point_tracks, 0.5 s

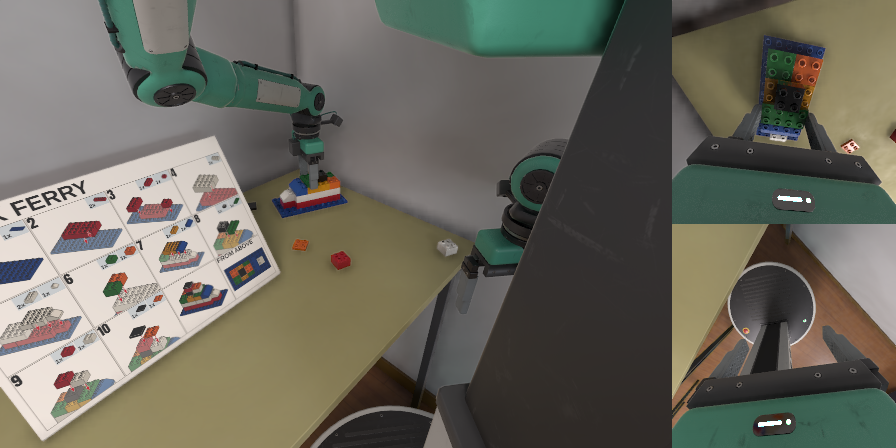R 248 115 514, -1 83 56, 99 -6 11, 110. L -74 -123 921, -1 82 57, 42 52 -74, 64. Base. Camera 491, 1 -83 -56
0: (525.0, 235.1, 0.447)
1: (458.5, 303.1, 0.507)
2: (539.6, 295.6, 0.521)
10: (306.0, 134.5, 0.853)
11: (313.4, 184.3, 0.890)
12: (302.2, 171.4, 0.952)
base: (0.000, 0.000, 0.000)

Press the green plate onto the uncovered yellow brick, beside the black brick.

0: (523.7, 234.1, 0.448)
1: (457.7, 302.2, 0.509)
2: (538.7, 294.7, 0.522)
10: (306.3, 134.9, 0.855)
11: (314.5, 185.9, 0.885)
12: (301.5, 170.9, 0.958)
